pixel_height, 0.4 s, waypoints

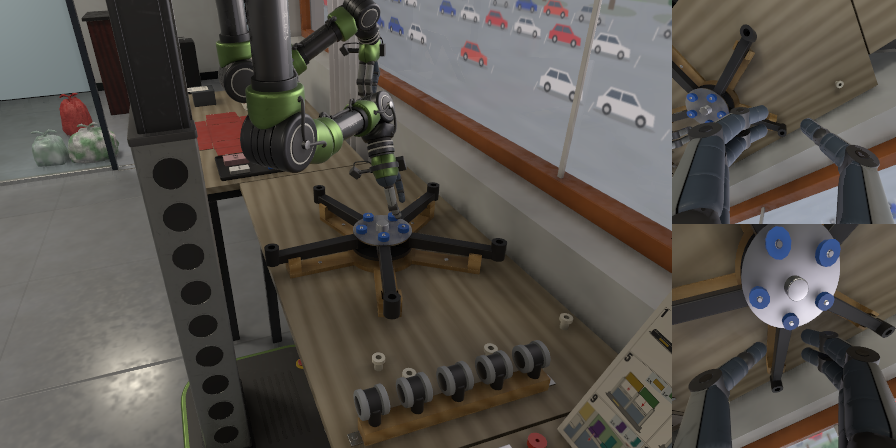R 130 570 1065, 28 94 18, 9 -21 97, 38, tips 0 -28 146, 12 27 147, -12 27 147. L 85 390 1408, 1 100 -1, 37 1 93, 36, tips 0 27 145, 12 -25 146, -12 -26 146. Base. Camera 740, -2 50 86, 100 3 0

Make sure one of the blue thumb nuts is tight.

R378204144468394504501t500500500i500500500m500500500 L370086361501491500500t500500500i500500500m500500500 B500500500
